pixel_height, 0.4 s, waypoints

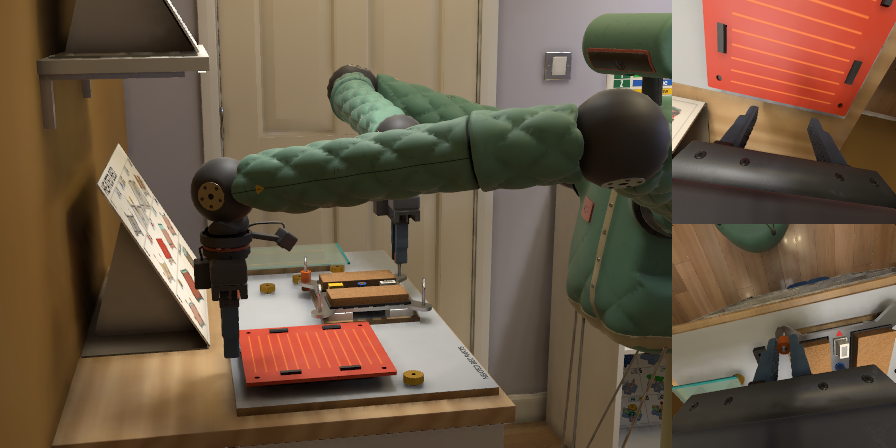R 109 423 1534, 0 100 1, 17 0 -99, 16. L -151 435 1153, 0 100 0, 16 0 -99, 70. Base. Camera 501, 0 23 97, 100 1 0

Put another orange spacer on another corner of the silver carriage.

R399260066500500500484 L229337066
